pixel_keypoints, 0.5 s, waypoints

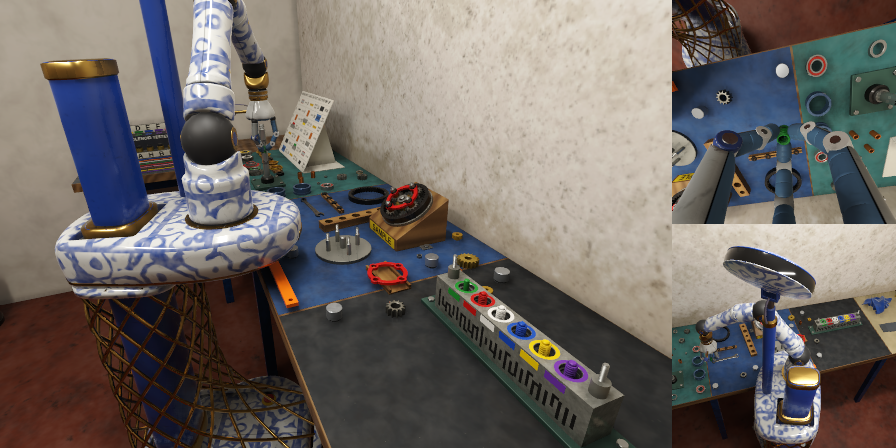R -237 -254 1307, 3 91 42, 35 -40 85, 11, tips 0 -14 146, 12 7 146, -10 6 146. Base. Camera 509, -4 -91 -41

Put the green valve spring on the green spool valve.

R462340392464403397467401392t500506497i494496497m506496497 B500500500
